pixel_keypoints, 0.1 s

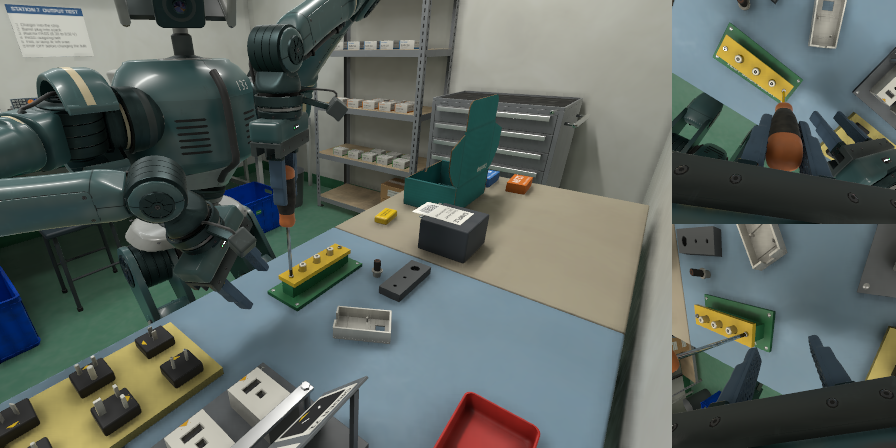R -130 91 560, 36 62 70, -26 78 -57, 56. L -81 -49 587, 0 90 43, -29 41 -86, 29. Base. Camera 413, -1 -90 -43

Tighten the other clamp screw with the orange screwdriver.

R369516500 L444342501444458527454453477 B500500500
